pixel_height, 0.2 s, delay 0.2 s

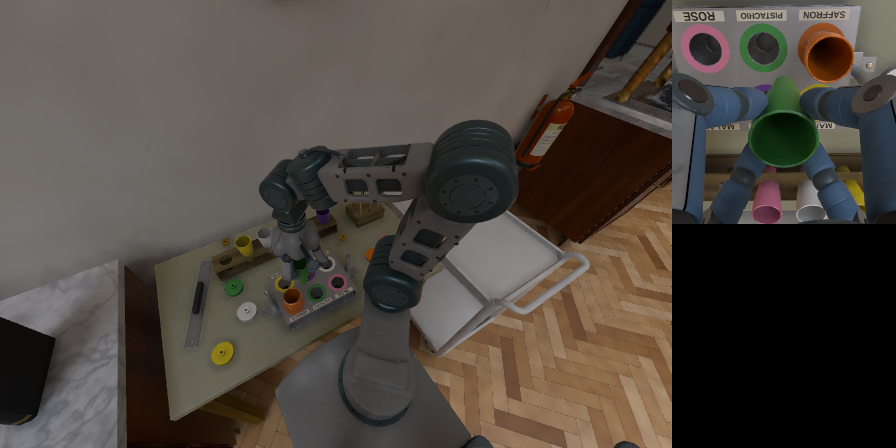R -91 562 352, -1 100 1, -96 -1 29, 39, tips 0 -29 157, 29 0 157, 0 29 157, -29 0 158. Base. Camera 751, 0 76 65, 100 0 0

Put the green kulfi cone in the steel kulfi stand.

R313273160499500499485t500506498i490500496m500494497r510500496 B500500500
